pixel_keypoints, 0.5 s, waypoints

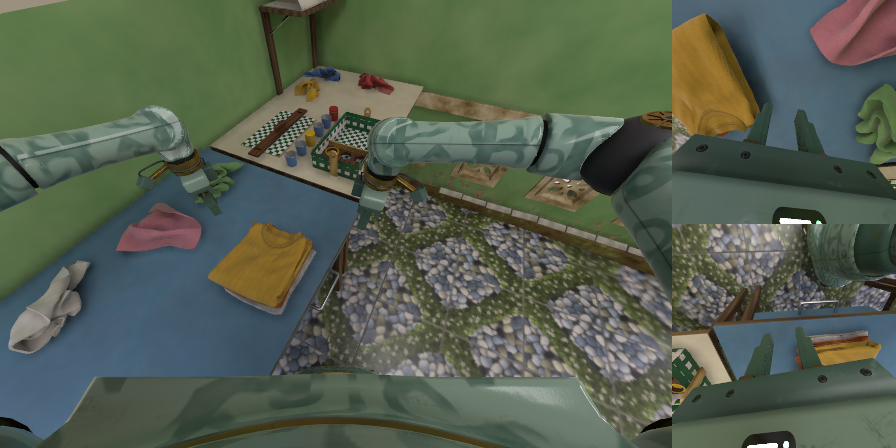R 67 -13 548, -15 61 78, -25 74 -63, 32. L -324 -48 595, 6 65 76, -57 -60 56, 33. Base. Head 0 54. Camera 1369, 0 -58 -81

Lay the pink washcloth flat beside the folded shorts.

R567441488551485491549509492 L338429506358477501371488517 B500500500
